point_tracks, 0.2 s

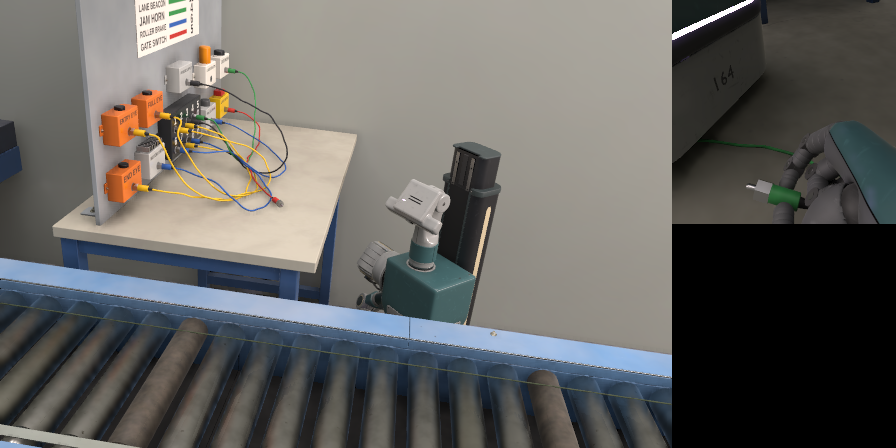R 123 514 2263, 35 93 -8, -74 22 -64, 2, tips 17 35 105, 20 58 109, 6 45 62, -10 43 56, -22 41 51. Base. Camera 1486, 9 -90 -43
0: (356.3, 328.6, 2.273)
1: (369.4, 357.6, 2.270)
2: (365.3, 359.6, 2.256)
3: (0.017, 0.035, 0.105)
4: (0.020, 0.058, 0.109)
5: (0.006, 0.045, 0.062)
6: (-0.010, 0.043, 0.056)
7: (-0.022, 0.041, 0.051)
base: (0.000, 0.000, 0.000)

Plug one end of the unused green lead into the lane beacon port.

0: (357.5, 325.5, 2.273)
1: (368.5, 355.8, 2.258)
2: (364.2, 357.2, 2.248)
3: (0.019, 0.049, 0.099)
4: (0.021, 0.044, 0.100)
5: (0.007, 0.045, 0.063)
